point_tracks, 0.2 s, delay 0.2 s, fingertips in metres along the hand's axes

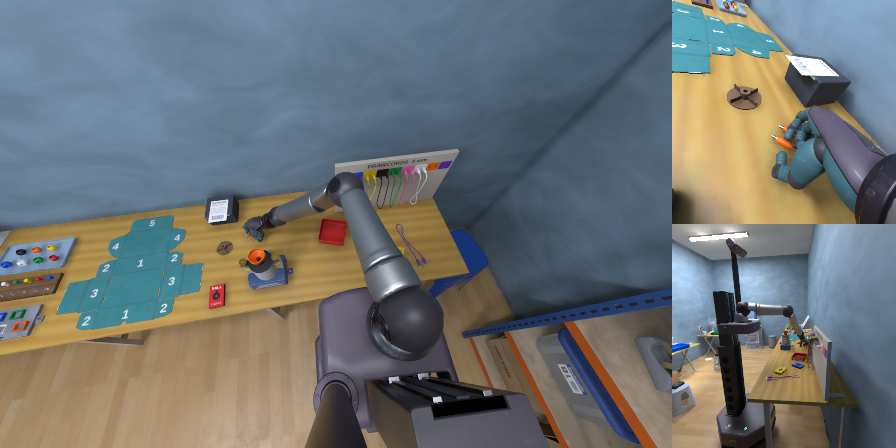R -372 62 1012, -24 68 69, -84 -50 20, 10, tips 18 29 107, 18 64 107, 6 44 74, -10 40 66, -22 39 59. Base. Camera 901, 0 -51 -86
0: (252.5, 218.1, 0.930)
1: (255.3, 238.4, 1.009)
2: (250.2, 235.0, 1.015)
3 thumb: (0.018, 0.029, 0.107)
4 index: (0.018, 0.064, 0.107)
5 middle: (0.006, 0.044, 0.074)
6 ring: (-0.010, 0.040, 0.066)
7 little: (-0.022, 0.039, 0.059)
base: (0.000, 0.000, 0.000)

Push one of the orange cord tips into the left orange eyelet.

0: (256.0, 218.8, 0.937)
1: (260.0, 239.8, 1.013)
2: (255.1, 236.6, 1.021)
4 index: (0.017, 0.064, 0.108)
7 little: (-0.021, 0.039, 0.059)
